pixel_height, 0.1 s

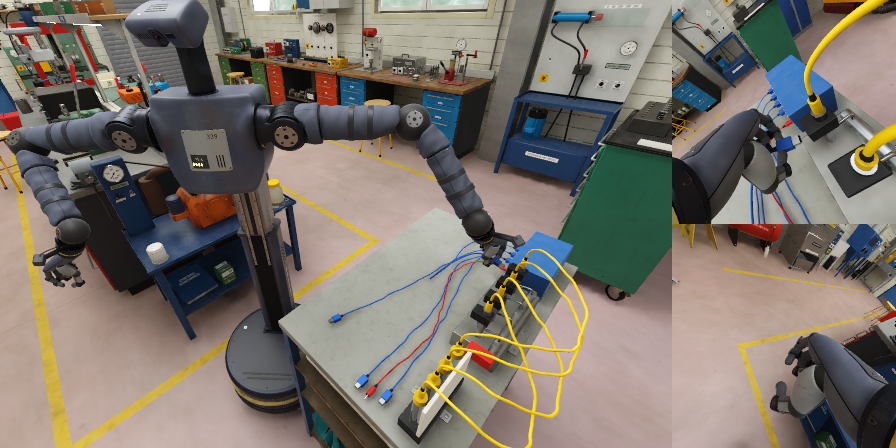R -858 686 658, 3 99 -11, -99 4 10, 17, tips 17 25 106, 17 69 108, 6 43 74, -10 40 66, -21 40 59. L 455 679 695, 7 99 -9, -77 0 -63, 2, tips 15 -37 105, 18 -63 106, 6 -45 63, -10 -43 56, -22 -42 51. Base. Camera 807, -3 59 81, 100 4 0

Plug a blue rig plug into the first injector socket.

R070286121t500500500i500500500m500500500r500500500l500500500 L490262128501501501498t507474480i508533476m500500500r500500500l500500500
